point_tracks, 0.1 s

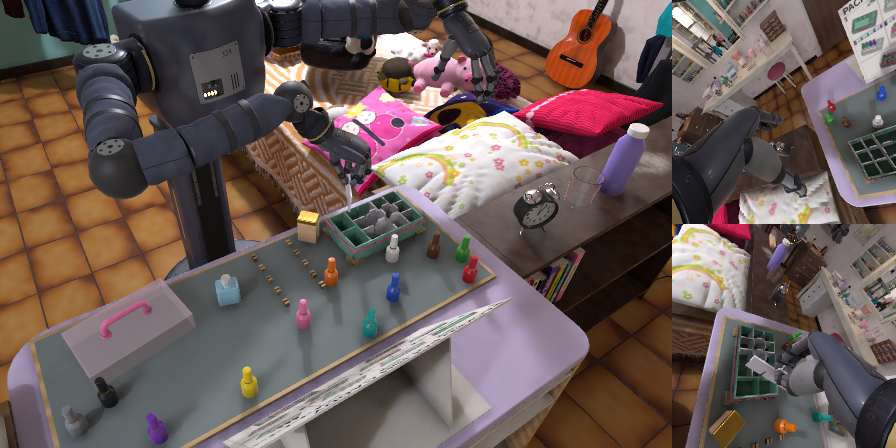R 28 -94 1050, 1 73 68, 100 -8 6, 0, tips 15 40 124, 24 54 125, 6 54 125, -10 43 56, -22 42 51. L 251 -283 1033, -3 73 68, -67 -52 53, 96, tips 15 12 123, 21 -106 124, 4 -106 125, -13 -107 122, -28 -104 102. Base. Camera 831, 3 -73 -68
0: (348.7, 128.6, 0.968)
1: (343.6, 178.4, 1.049)
2: (353.1, 177.8, 1.050)
3: (0.015, 0.040, 0.124)
4: (0.024, 0.054, 0.125)
5: (0.006, 0.054, 0.125)
6: (-0.010, 0.043, 0.056)
7: (-0.022, 0.042, 0.051)
10: (469.6, 26.6, 0.951)
11: (435.4, 74.7, 1.064)
12: (480.9, 95.8, 1.003)
13: (0.015, 0.012, 0.123)
14: (0.021, -0.106, 0.124)
15: (0.004, -0.106, 0.125)
16: (-0.013, -0.107, 0.122)
17: (-0.028, -0.104, 0.102)
base: (0.000, 0.000, 0.000)

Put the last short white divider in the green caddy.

0: (363.2, 133.1, 0.984)
1: (357.6, 181.9, 1.065)
2: (366.7, 180.3, 1.068)
3: (0.016, 0.047, 0.122)
4: (0.023, 0.051, 0.124)
5: (0.006, 0.050, 0.124)
6: (-0.010, 0.042, 0.057)
10: (469.6, 26.6, 0.951)
11: (435.4, 74.7, 1.064)
12: (480.8, 95.8, 1.002)
